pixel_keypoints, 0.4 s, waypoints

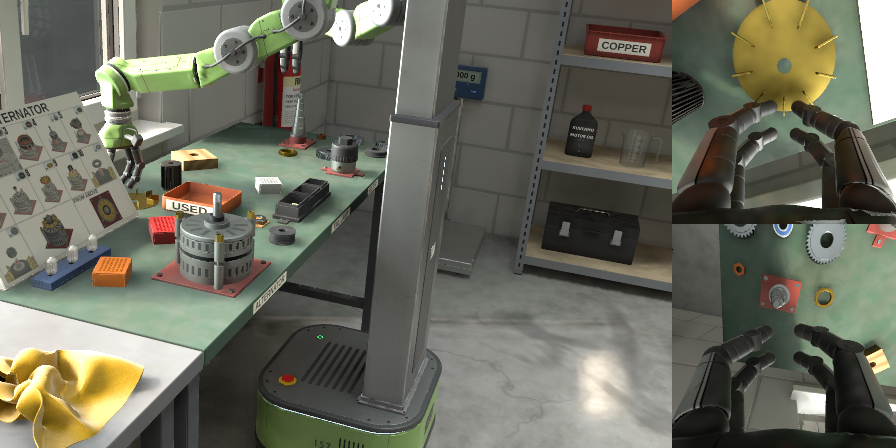R -139 -479 2266, -7 93 36, -9 35 -93, 23, tips 18 -19 146, 18 20 147, -18 19 146, -18 -19 147. L -521 -101 1784, -8 93 36, -69 21 -69, 15, tips 19 15 146, 18 -15 146, -18 -15 146, -18 15 146. Base. Camera 614, 8 -93 -36

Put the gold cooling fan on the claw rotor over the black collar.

R456206500455265502452268498t500500500i500500500m500499500r500500500 L284373503277447501293443504t500501500i500500500m500499500r500500500 B500500500
